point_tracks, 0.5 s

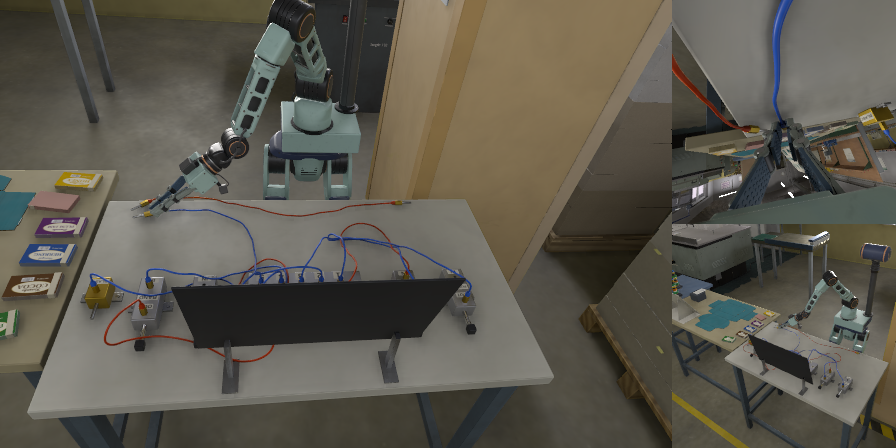R -493 -45 1233, -78 62 8, 44 63 -64, 11. Base. Camera 1809, 9 -73 -68
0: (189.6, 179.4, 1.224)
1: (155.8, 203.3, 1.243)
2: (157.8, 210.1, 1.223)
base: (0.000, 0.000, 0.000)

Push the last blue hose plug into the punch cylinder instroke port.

0: (185.4, 163.1, 1.164)
1: (155.0, 191.9, 1.193)
2: (155.2, 195.9, 1.178)
